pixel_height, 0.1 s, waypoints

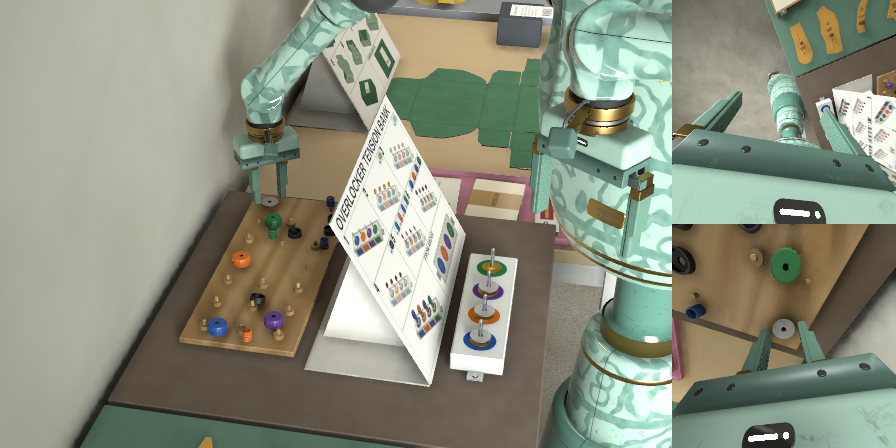R -129 1047 1784, 1 100 0, -92 1 -39, 38. L 264 639 1025, 0 100 0, -66 0 75, 110. Base. Camera 1080, 0 53 85, 100 1 0

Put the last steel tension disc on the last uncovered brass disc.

R269197022500500500500 L583220442 B500500501
